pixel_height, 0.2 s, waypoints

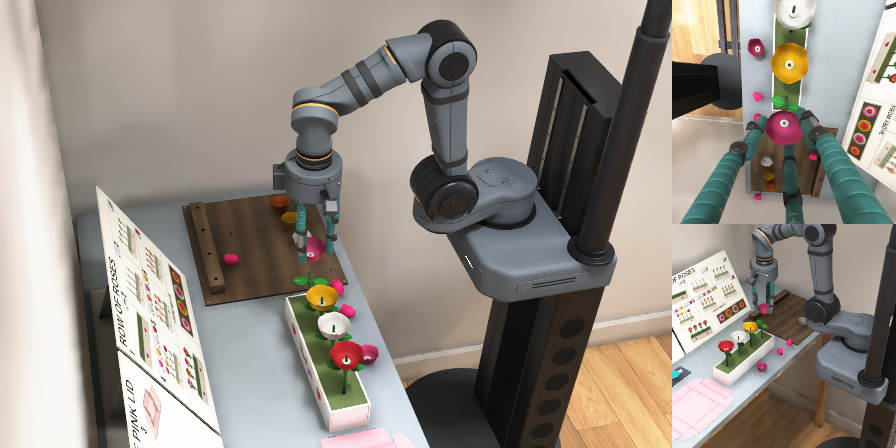R 5 1140 1328, 0 100 1, -45 1 -89, 52. Base. Camera 1332, 3 63 77, 100 -5 0

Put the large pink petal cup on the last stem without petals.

R310248190500500500495 B500500500
